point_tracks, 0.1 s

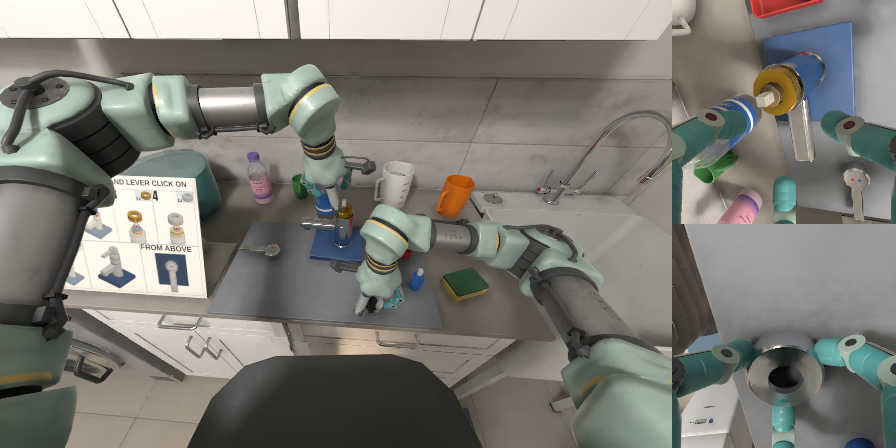R 88 186 538, 0 74 68, 67 -50 55, 48, tips 0 -31 145, 28 16 146, -28 16 146. L -9 -69 538, 13 45 88, 23 85 -47, 59, tips 0 38 146, 32 -19 147, -32 -18 147. Base. Head -1 42. Camera 530, 0 -74 -68
0: (378.2, 270.9, 0.457)
1: (363.0, 310.6, 0.519)
2: (379.6, 291.0, 0.557)
3: (0.000, -0.031, 0.145)
4: (0.028, 0.016, 0.146)
5: (-0.028, 0.016, 0.146)
10: (322.2, 158.8, 0.432)
11: (335.2, 207.5, 0.519)
12: (327.9, 181.5, 0.556)
13: (0.000, 0.038, 0.146)
14: (0.032, -0.019, 0.147)
15: (-0.032, -0.018, 0.147)
base: (0.000, 0.000, 0.000)
head: (-0.016, 0.736)

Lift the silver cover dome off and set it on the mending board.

0: (377.9, 271.6, 0.458)
1: (362.4, 311.6, 0.520)
2: (379.6, 291.1, 0.559)
3: (0.000, -0.034, 0.145)
4: (0.030, 0.017, 0.146)
5: (-0.030, 0.016, 0.146)
10: (331.9, 156.7, 0.432)
11: (344.3, 205.4, 0.519)
12: (336.5, 179.5, 0.556)
13: (0.000, 0.037, 0.147)
15: (-0.032, -0.019, 0.147)
